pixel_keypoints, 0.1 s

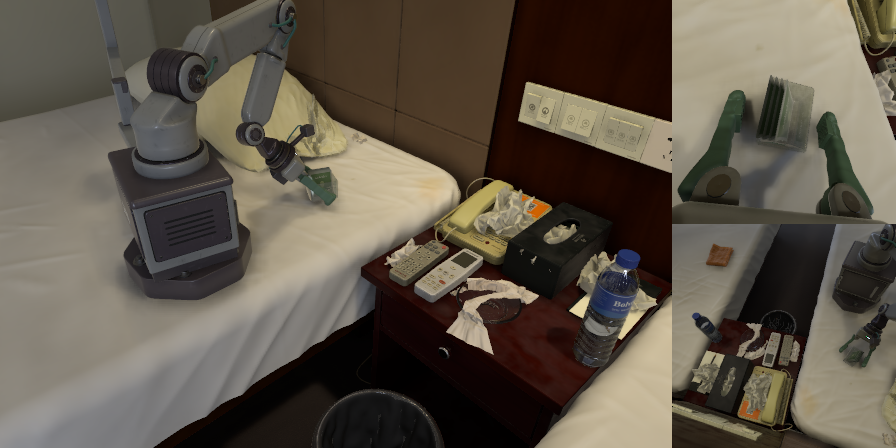R -33 -85 1195, 66 46 59, 32 53 -78, 90. Camera 1181, 0 -83 -56

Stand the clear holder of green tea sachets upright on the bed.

R449396497478425497492457497
